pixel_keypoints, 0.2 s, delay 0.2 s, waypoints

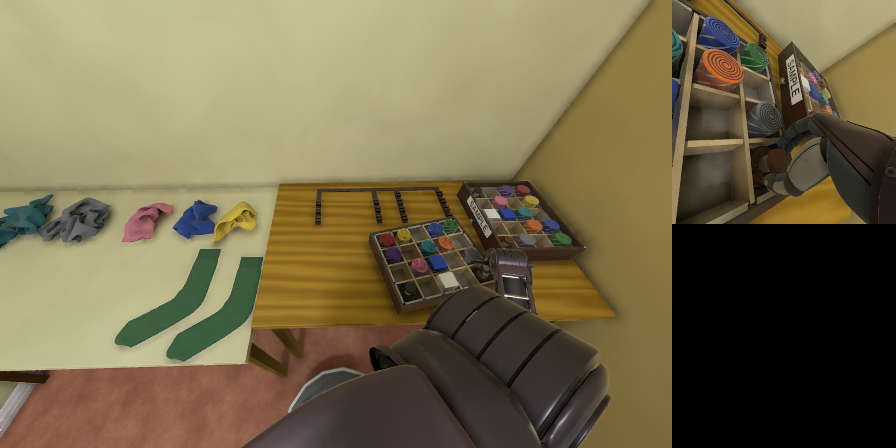R 477 145 717, 14 68 71, 53 -66 53, 38, tips 13 14 104, 20 64 105, 5 65 105, -9 34 53, -18 33 47. Base. Camera 1548, 0 -63 -78

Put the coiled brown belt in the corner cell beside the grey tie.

R667508442649562438652531464t500485500i500515500m500515500r500500503l501499502 B500500500
